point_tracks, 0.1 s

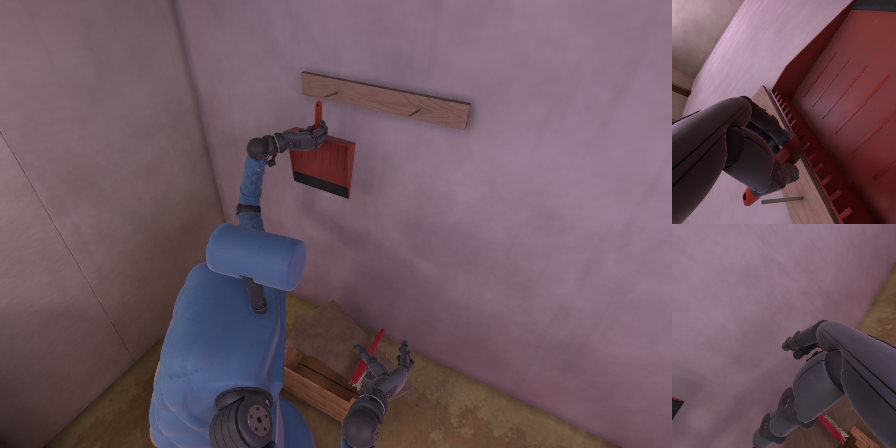R 110 301 970, -21 -48 85, 95 9 29, 96, tips 17 -13 122, 29 106 123, 6 107 125, -18 107 121. L -59 -318 1354, 50 -67 55, -86 -35 36, 16, tips 17 -30 123, 25 -62 125, 6 -62 124, -14 -61 121. Camera 1780, -1 -78 -63
0: (397.9, 388.8, 0.868)
1: (358.2, 347.6, 0.954)
2: (402.4, 347.8, 0.987)
3: (0.017, -0.013, 0.122)
4: (0.029, 0.106, 0.123)
5: (0.006, 0.107, 0.125)
6: (-0.018, 0.107, 0.121)
10: (297.9, 148.7, 1.289)
11: (313.1, 127.0, 1.361)
12: (322.1, 129.8, 1.348)
13: (0.017, -0.030, 0.123)
14: (0.025, -0.062, 0.125)
15: (0.006, -0.062, 0.124)
16: (-0.014, -0.061, 0.121)

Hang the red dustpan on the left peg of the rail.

0: (397.8, 388.9, 0.868)
1: (358.1, 347.6, 0.954)
2: (402.4, 347.8, 0.987)
10: (299.7, 142.4, 1.285)
11: (316.7, 121.9, 1.355)
12: (322.0, 123.4, 1.347)
13: (0.020, -0.068, 0.105)
14: (0.023, -0.041, 0.116)
15: (0.006, -0.052, 0.120)
16: (-0.014, -0.054, 0.118)
